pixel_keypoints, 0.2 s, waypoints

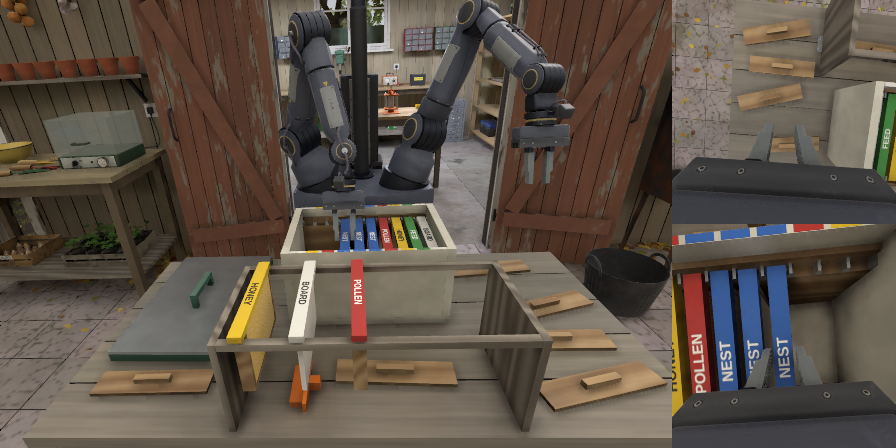R 24 32 987, 3 99 10, -100 3 5, 31. L 479 -108 865, 4 98 18, -100 3 5, 27. Base. Camera 639, -5 -90 -43

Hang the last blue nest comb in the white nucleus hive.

R506450500519516500496517500 B500500500
